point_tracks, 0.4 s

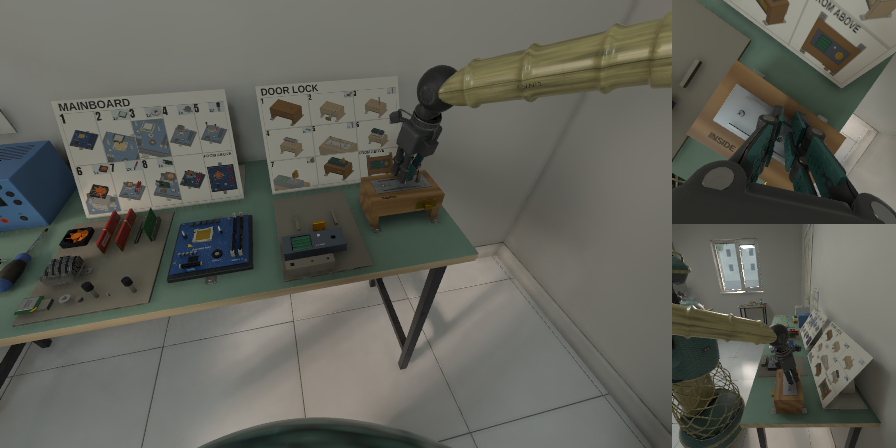R 176 -139 782, -13 56 82, 86 -35 38, 14. Camera 1343, 0 -73 -68
0: (418.3, 133.2, 0.685)
1: (396.9, 172.0, 0.776)
2: (406.8, 168.4, 0.789)

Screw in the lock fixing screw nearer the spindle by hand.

0: (420.6, 131.9, 0.691)
1: (399.1, 175.9, 0.764)
2: (400.5, 169.1, 0.788)
